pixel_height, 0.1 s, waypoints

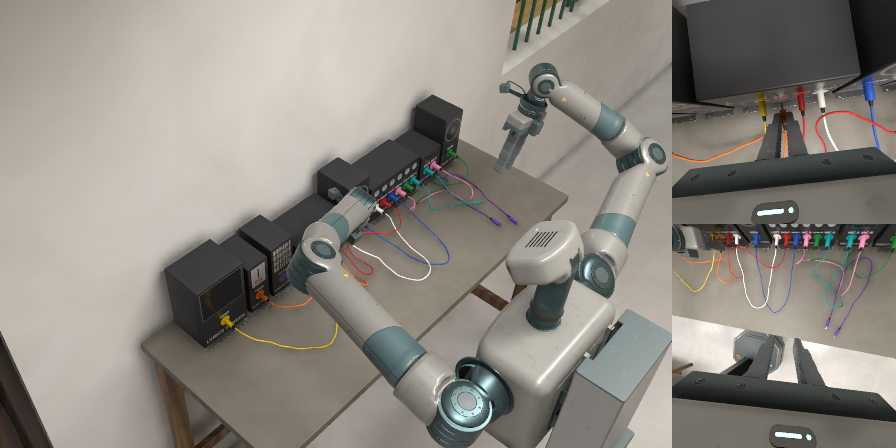R 474 1267 1570, -24 96 -11, 66 25 71, 35. L 19 1521 1481, -25 94 23, 68 0 73, 10. Base. Camera 1580, 1 69 73, 100 -2 0

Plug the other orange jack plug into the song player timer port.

R503165313501500500499 L329251059500499500490 B500500500
